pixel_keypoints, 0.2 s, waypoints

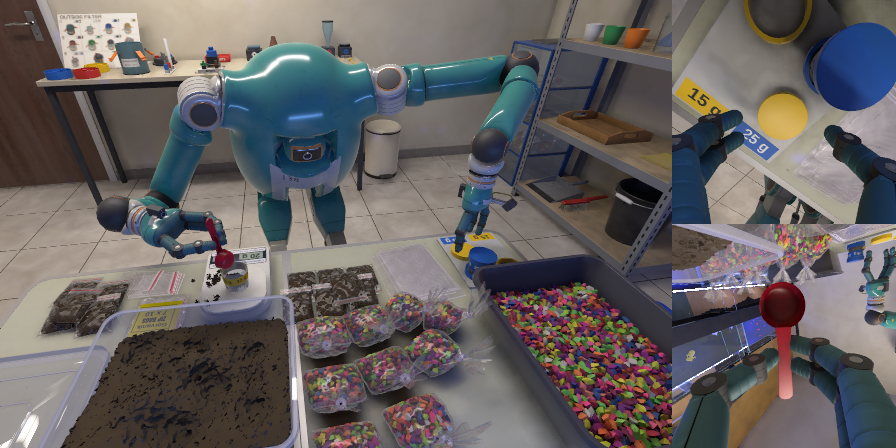R -225 30 645, 93 22 -29, 36 -60 71, 8, tips 0 -13 144, 12 13 147, -12 13 146. L 323 32 866, 1 83 55, -64 43 -64, 78, tips 0 48 145, 12 -47 147, -12 -47 146. Base. Camera 576, -1 -83 -56

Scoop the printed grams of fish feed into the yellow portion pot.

R320498401373546427381535419t500522488i500482492m500479490 L638467516619544513636515517t500500500i500500500m500500500 B500500500
